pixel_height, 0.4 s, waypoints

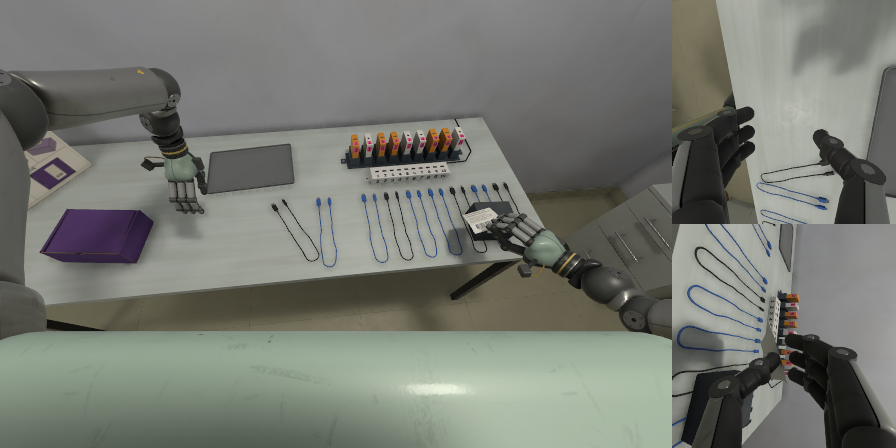R 420 602 336, -57 31 76, -18 -95 25, 9, tips 0 -13 144, 23 10 145, 0 13 146, -23 11 145. L -399 622 439, 0 96 -27, 1 27 96, 68, tips 0 43 145, 23 -42 147, 0 -42 147, -23 -42 147. Base. Head 0 60. Camera 801, 0 87 50, 100 0 0

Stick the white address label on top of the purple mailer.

R450228197500500500508t500493501i500503501m500502500r500504501 L197198178500500500501t500500500i500500500m500500500r500500500 B500500500 E501499
